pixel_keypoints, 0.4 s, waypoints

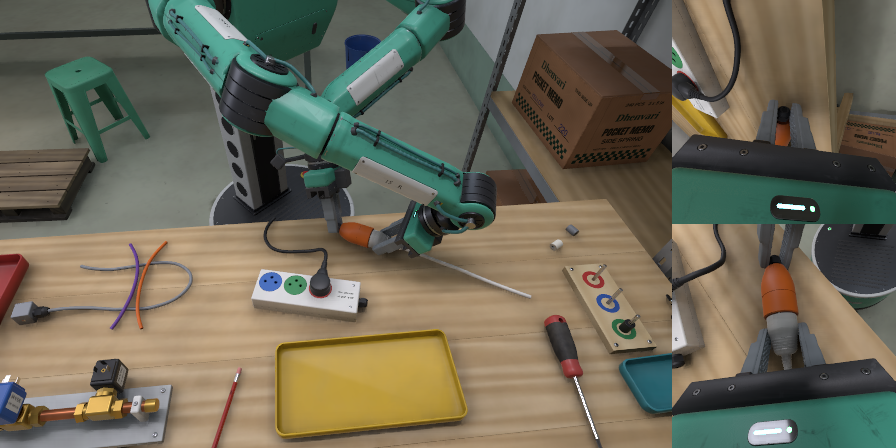R 94 33 801, -60 33 73, 37 -69 62, 35. L -2 1 828, 17 94 30, 33 -35 88, 16. Camera 643, 1 -67 -75

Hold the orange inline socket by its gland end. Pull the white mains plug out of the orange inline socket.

R597494497549531511551519484 L488413500500497492496502508
